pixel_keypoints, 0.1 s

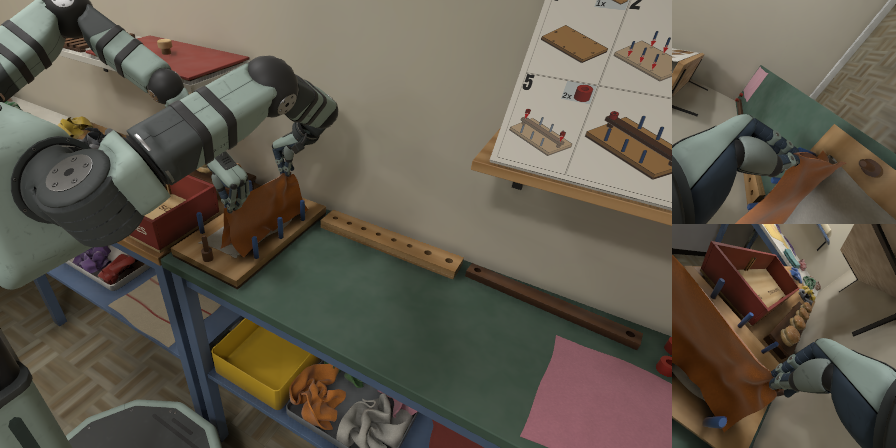R -124 -130 1120, -3 80 60, -83 -36 43, 0, tips 12 36 105, 18 45 106, 2 41 105, -11 38 102. L -224 -37 971, -4 81 58, -83 -35 43, 0, tips 13 -33 105, 19 -41 105, 4 -40 106, -11 -39 102. Base. Camera 694, 2 -81 -58

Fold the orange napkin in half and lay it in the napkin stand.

R446357508451425507442420509t504532485i498480491m502492496r500500500 L386402510389473510394477510t503473487i497514494m500509495r500500500 B500500500
